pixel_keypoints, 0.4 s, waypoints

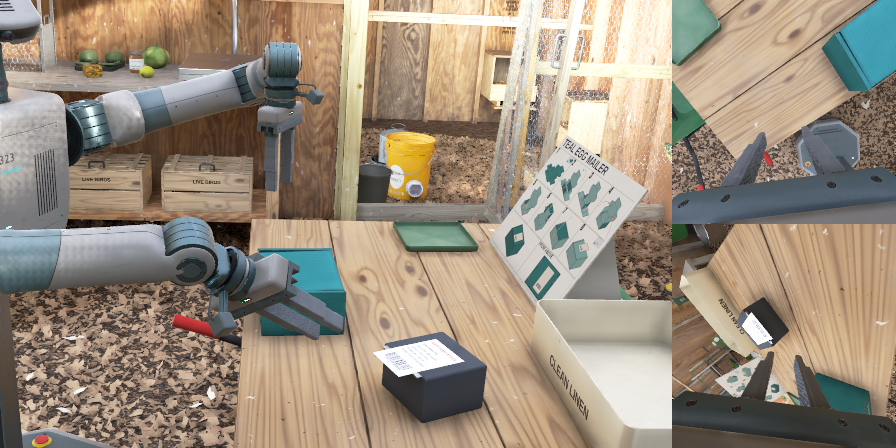R -19 151 1191, 67 45 59, -74 33 59, 36. L -124 -93 1736, -5 94 33, -36 29 -89, 64. Base. Camera 1510, 5 -94 -33

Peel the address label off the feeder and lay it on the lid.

R442641476519656479494698469 L444353500 B500500500
